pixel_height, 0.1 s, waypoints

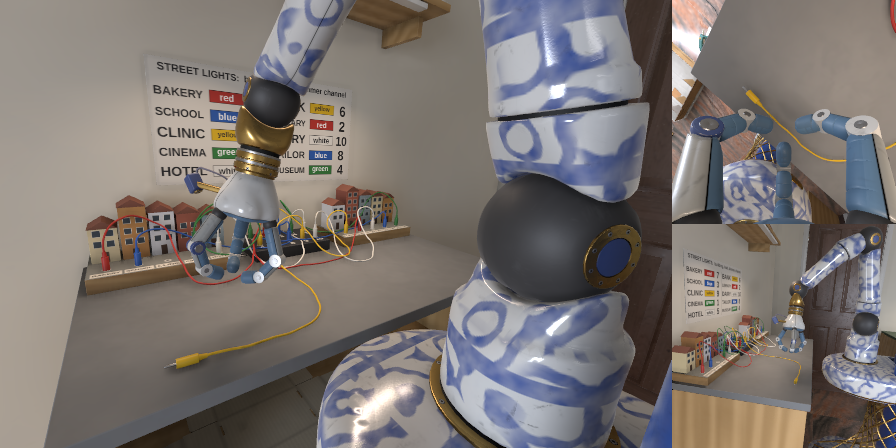R -140 188 406, -21 97 -13, 67 24 71, 28, tips 0 -22 133, 19 11 133, -19 11 133. Base. Camera 279, 1 25 97, 100 -4 0

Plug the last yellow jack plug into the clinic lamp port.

R203323049491519500500t500499501i500501500m500501500 B500499500
